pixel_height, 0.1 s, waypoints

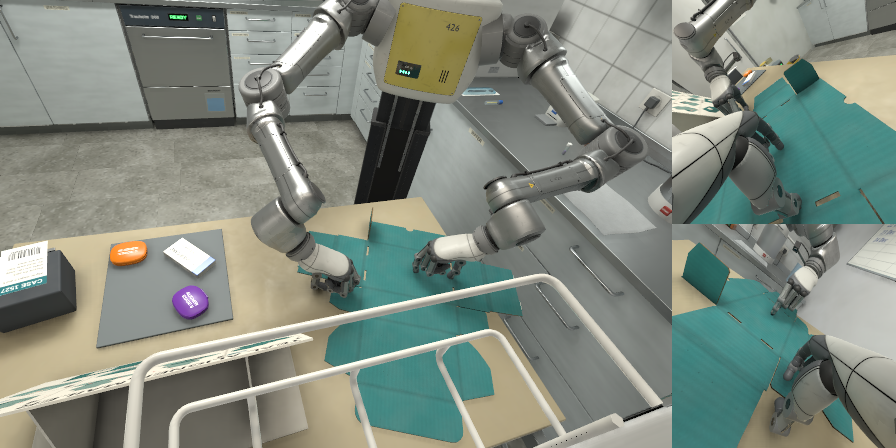R 78 681 445, 13 99 -9, 98 -14 -13, 16, tips 16 28 121, 18 73 123, 7 47 80, -11 43 72. L 324 669 510, 0 100 0, 100 0 -6, 46, tips 12 -8 133, 16 -93 134, 7 -47 81, -11 -43 71. Base. Camera 686, 9 72 69, 99 -12 0

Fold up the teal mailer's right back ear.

R336290002500500500501t500500501i500499500m500500500r499500500 L431274002501498500497t501493500i499496500m500500499r500499500 B500500501
